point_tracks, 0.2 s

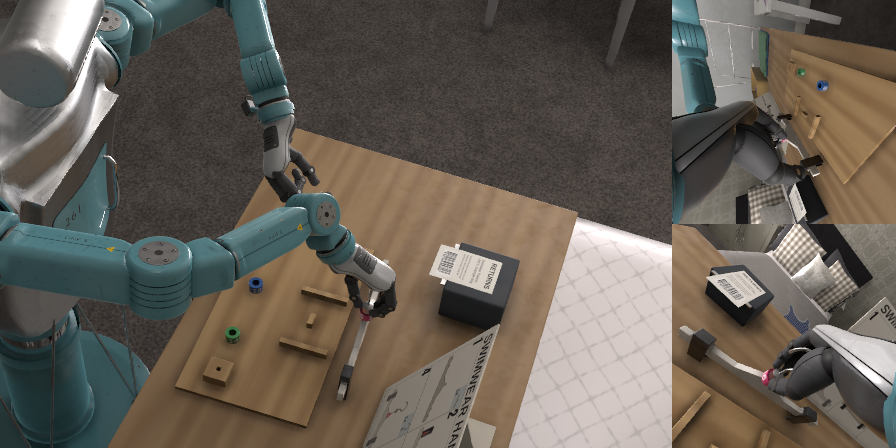R 54 135 1872, -6 67 74, 94 28 -18, 14, tips 15 31 125, 24 60 125, 7 59 126. L -51 -55 1967, 60 66 46, 30 -71 64, 32, tips 15 -14 124, 15 -79 126, 6 -44 74. Base. Camera 1584, 6 -66 -74
0: (373.6, 257.2, 1.784)
1: (357.7, 300.6, 1.875)
2: (377.0, 306.7, 1.869)
3: (0.015, 0.031, 0.125)
4: (0.024, 0.060, 0.125)
5: (0.007, 0.059, 0.126)
10: (262.9, 144.4, 1.912)
11: (310.5, 181.4, 1.983)
12: (301.1, 202.1, 1.950)
13: (0.015, -0.014, 0.124)
14: (0.015, -0.079, 0.126)
15: (0.006, -0.044, 0.074)
base: (0.000, 0.000, 0.000)

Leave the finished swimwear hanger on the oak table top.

0: (373.6, 256.6, 1.782)
1: (356.1, 299.6, 1.875)
2: (378.7, 306.6, 1.868)
3: (0.015, 0.027, 0.125)
4: (0.024, 0.064, 0.125)
5: (0.007, 0.064, 0.126)
10: (263.0, 144.4, 1.912)
11: (310.5, 181.4, 1.983)
12: (301.2, 202.0, 1.950)
13: (0.016, -0.014, 0.124)
14: (0.016, -0.079, 0.126)
